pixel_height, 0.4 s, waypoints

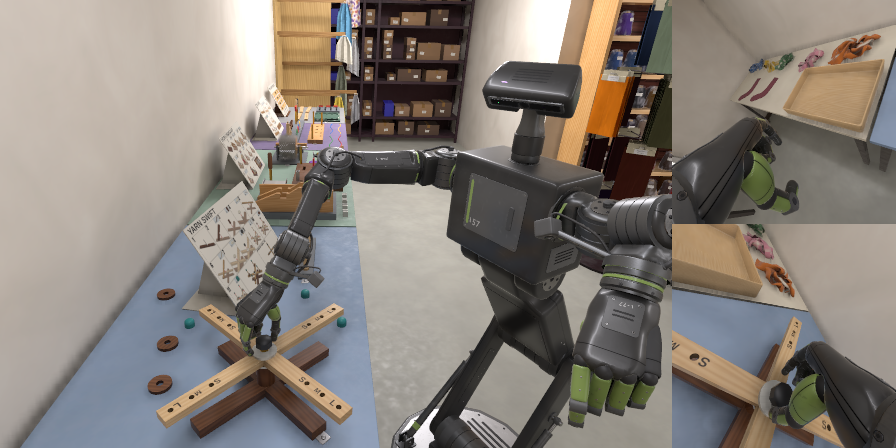R -154 632 743, 0 100 0, -72 0 -70, 33, tips 11 11 124, 15 74 125, 6 43 74, -10 40 66, -21 39 59. L 292 397 374, 0 100 0, 57 0 82, 38, tips 15 -11 114, 15 -83 115, 6 -43 74, -10 -40 66, -21 -39 59. Base. Camera 772, 1 42 91, 100 -1 0

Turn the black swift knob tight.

R270338140500500500490t506509500i500499500m500500500r500500500l500500500 L579403373500500500501t500500500i500500500m500500499r500501500l500500500 B500500501
